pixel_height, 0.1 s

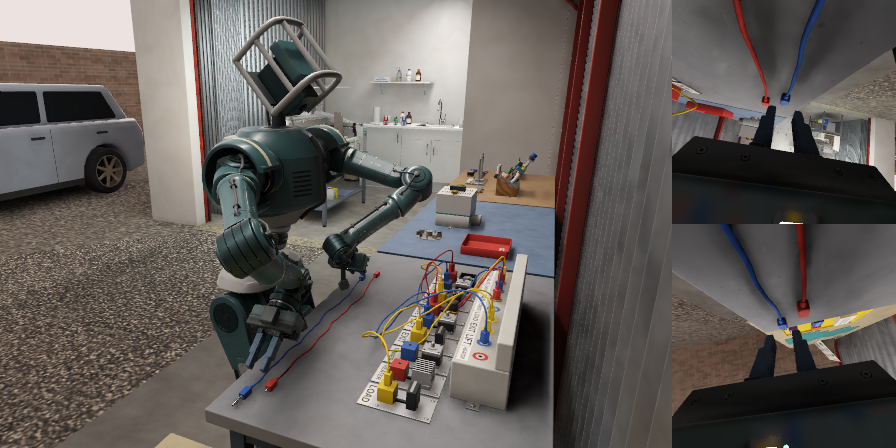R -160 557 873, -32 61 -72, 91 0 -40, 24. L 71 556 1395, 32 61 72, -91 1 40, 24. Base. Camera 603, 0 28 96, 100 -1 0

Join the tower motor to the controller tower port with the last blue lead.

R256365045500500500500 L357270045500499500500
